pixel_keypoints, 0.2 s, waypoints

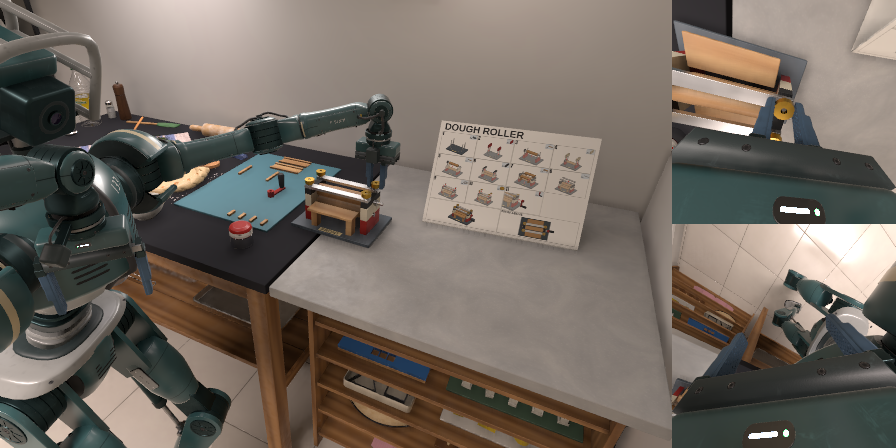R -353 108 662, 0 85 52, -93 19 -32, 110. L 111 -113 1198, 0 85 52, 90 23 -38, 25. Base. Camera 1573, 0 -85 -52

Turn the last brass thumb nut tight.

R247505500315589500223620500 L541376500541440501536435499 B500500500
